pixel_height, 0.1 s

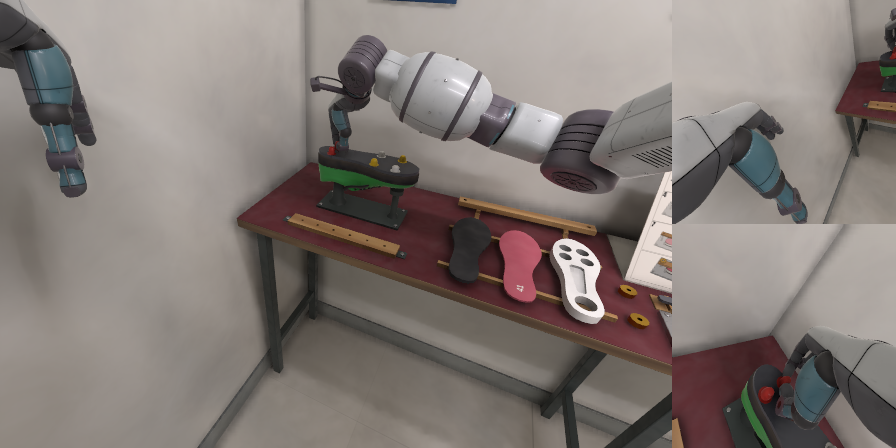R 22 338 838, 1 100 -1, -16 1 99, 3, tips 22 41 133, 27 73 135, 9 56 79. L -293 161 351, 0 100 0, 51 0 -86, 119, tips 21 13 152, 30 -130 154, 6 -130 154. Base. Camera 497, 2 58 82, 100 -4 0

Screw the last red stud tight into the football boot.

R337146159499453500501t500500500i500501500m500499501 L074153336 B500500500
